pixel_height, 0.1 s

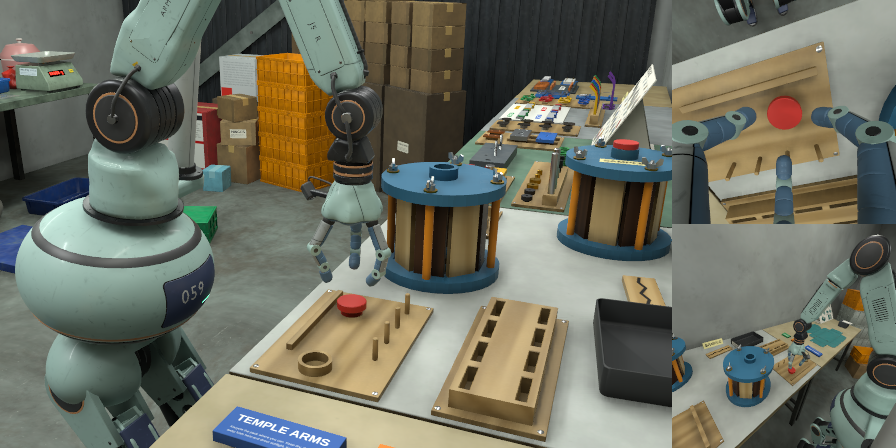R 25 434 1001, -1 100 0, 93 1 36, 62, tips 0 -39 147, 34 20 147, -34 20 147. Base. Camera 516, 0 33 94, 100 0 0

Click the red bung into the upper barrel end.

R350271079500500500501t500500500i500500500m500500500 B500500500
